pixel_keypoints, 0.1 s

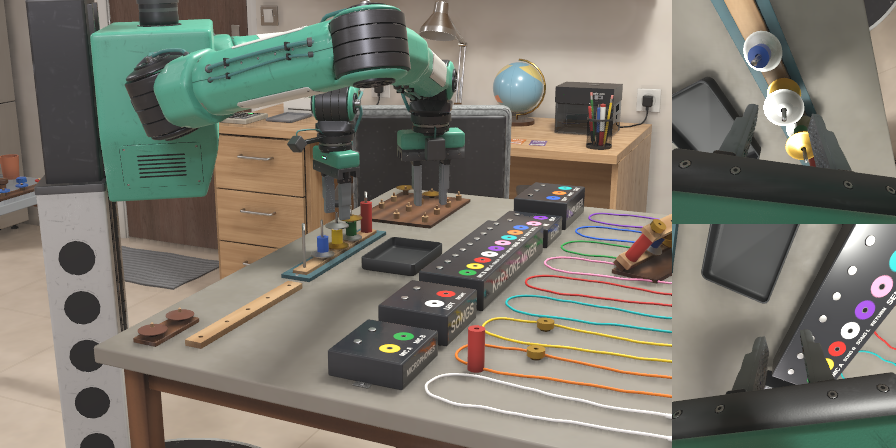R 167 -46 1681, 2 96 28, 99 -5 11, 34. L 2 -27 1843, 2 96 27, -46 -23 86, 53. Base. Camera 569, -2 -96 -27

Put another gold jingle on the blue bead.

R593360500 L503360508496445509514457507 B500500500
